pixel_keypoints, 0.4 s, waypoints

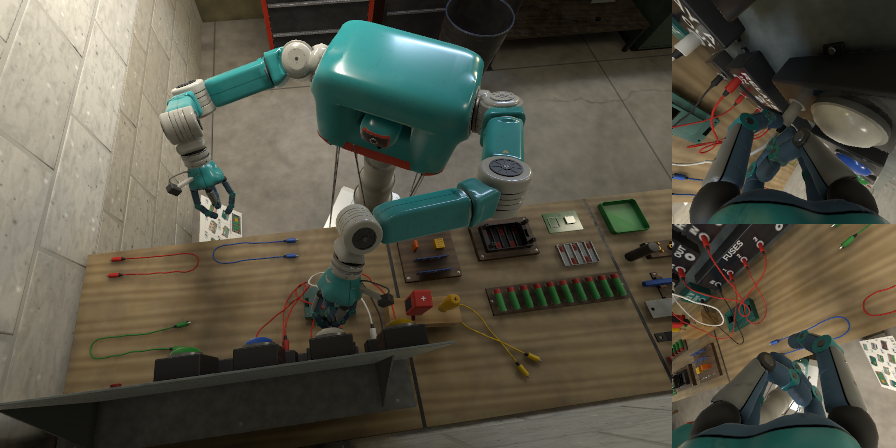R -280 -30 839, 22 84 50, -32 -42 85, 0, tips 0 22 80, 15 0 123, 0 -8 98, -15 0 123. L -14 196 678, -25 88 41, 34 47 -81, 0, tips 0 -22 80, 10 0 121, 0 8 98, -7 0 120. Base. Camera 1860, 1 -42 -91

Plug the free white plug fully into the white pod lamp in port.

R364415499385484500385479500t500501505i500500500m500490490r500500500 L502581488496662495492650496t500499505i482500487m500509489r517500488 B500500500
